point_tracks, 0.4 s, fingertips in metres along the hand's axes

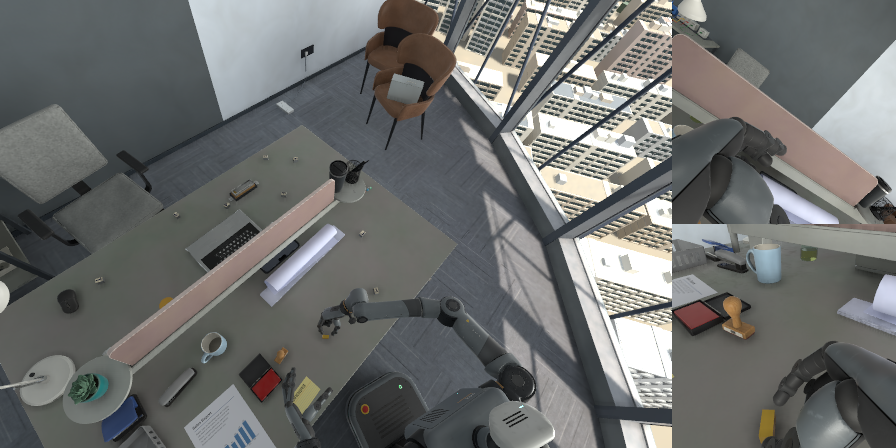R -35 465 1252, -12 91 40, -96 -21 17, 16, tips 17 24 123, 26 70 124, 6 43 74, -13 40 66. L -75 466 847, 37 -62 69, 91 38 -15, 96, tips 17 13 122, 29 -106 123, 6 -107 125, -18 -107 121. Base. Camera 1358, 10 -50 -86
0: (330.2, 308.3, 1.205)
1: (330.9, 331.4, 1.249)
2: (322.9, 329.1, 1.255)
3 thumb: (0.017, 0.024, 0.123)
4 index: (0.026, 0.070, 0.124)
5 middle: (0.006, 0.043, 0.074)
6 ring: (-0.013, 0.040, 0.066)
10: (289.7, 427.0, 0.765)
11: (327.3, 390.9, 0.839)
12: (291.8, 372.5, 0.856)
13 thumb: (0.017, 0.013, 0.122)
14 index: (0.029, -0.106, 0.123)
15 middle: (0.006, -0.107, 0.125)
16 ring: (-0.018, -0.107, 0.121)
base: (0.000, 0.000, 0.000)

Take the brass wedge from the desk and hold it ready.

0: (327.8, 311.9, 1.218)
1: (329.3, 334.9, 1.261)
2: (319.9, 332.1, 1.269)
3 thumb: (0.017, 0.019, 0.124)
4 index: (0.026, 0.074, 0.125)
5 middle: (0.006, 0.043, 0.075)
6 ring: (-0.013, 0.040, 0.067)
10: (289.8, 426.9, 0.765)
11: (327.4, 390.8, 0.839)
12: (291.8, 372.5, 0.856)
